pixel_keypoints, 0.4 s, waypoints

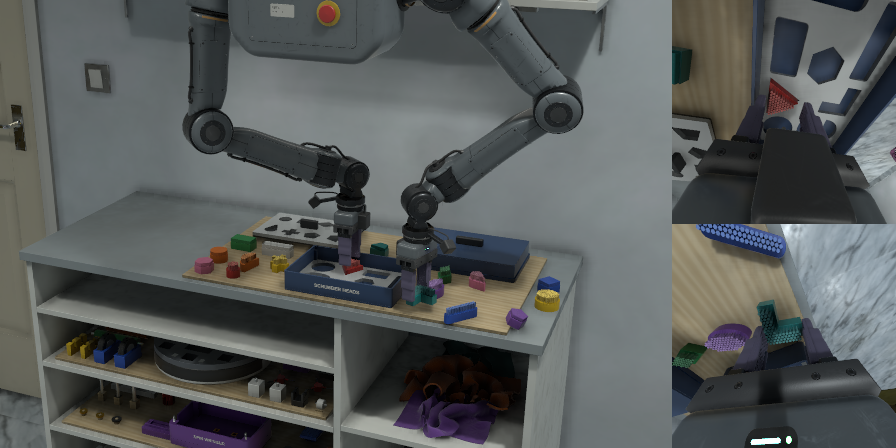R 177 149 2136, -1 94 34, -60 27 -76, 49. L 33 77 2311, -1 94 34, -38 31 -87, 51. Base. Camera 928, 1 -94 -34

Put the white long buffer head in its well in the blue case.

R573492496576561496567575497 L495453509490530511500517508
